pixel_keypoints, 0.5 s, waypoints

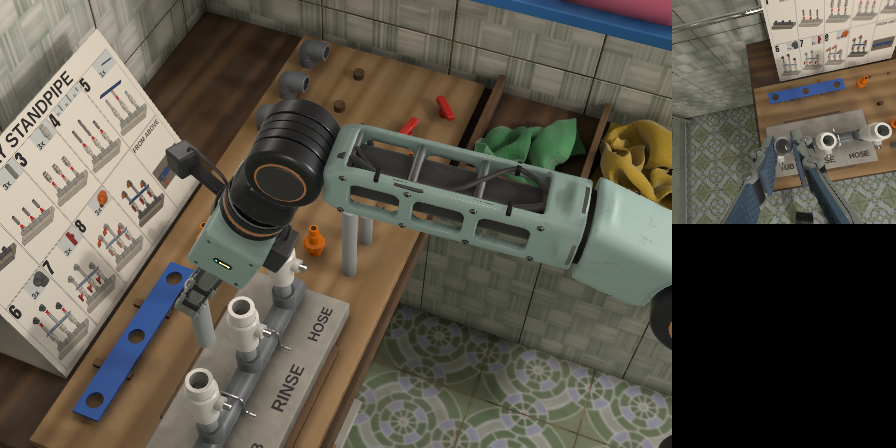R -146 69 976, -40 45 80, 33 -74 59, 20. Base. Camera 1156, 0 -63 -78

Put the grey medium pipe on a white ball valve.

R389587500350666506359642494 B500500500
